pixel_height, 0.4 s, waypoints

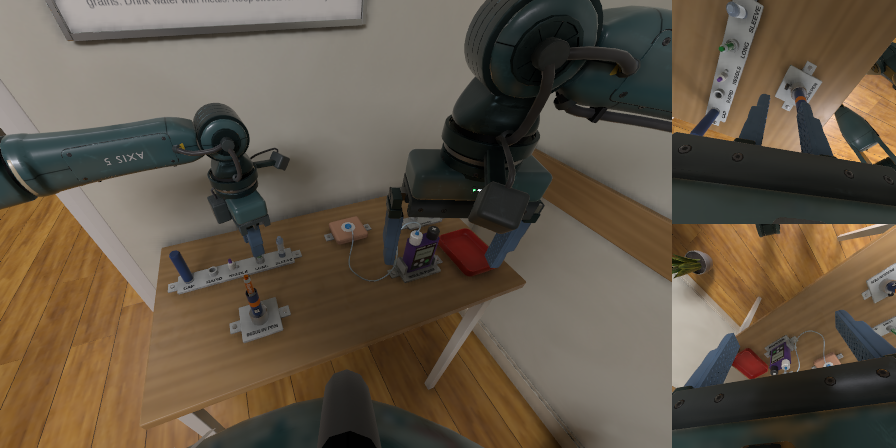R 123 243 217, 0 100 0, -100 0 3, 110. L -150 368 355, 1 100 0, 55 0 -83, 33. Base. Camera 544, 0 67 74, 100 0 0

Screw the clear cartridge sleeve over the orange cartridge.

R441252301 L270214156501470501500 B500500500
